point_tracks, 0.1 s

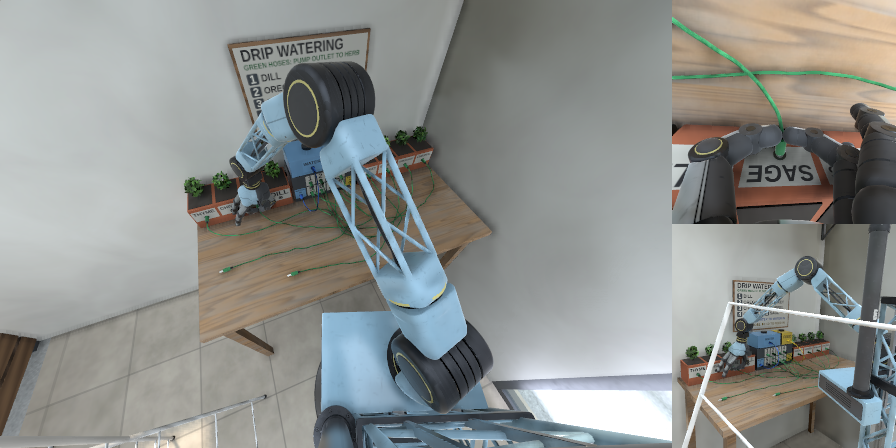R -335 -58 971, -16 50 85, -89 29 -34, 0, tips 0 -15 159, 30 94 176, 0 9 160, -30 94 176. Base. Head -2 54. Camera 1605, 0 -59 -81
0: (253.6, 192.6, 0.869)
1: (260.0, 209.0, 0.974)
2: (255.3, 210.3, 0.967)
3: (0.000, -0.015, 0.159)
4: (0.030, 0.094, 0.176)
5: (0.000, 0.009, 0.160)
6: (-0.030, 0.094, 0.176)
base: (0.000, 0.000, 0.000)
head: (-0.028, 0.938)

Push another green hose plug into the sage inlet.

0: (252.7, 190.8, 0.871)
1: (259.2, 207.4, 0.977)
2: (254.5, 208.7, 0.970)
3: (0.000, -0.005, 0.153)
4: (0.030, 0.095, 0.176)
5: (0.000, -0.005, 0.151)
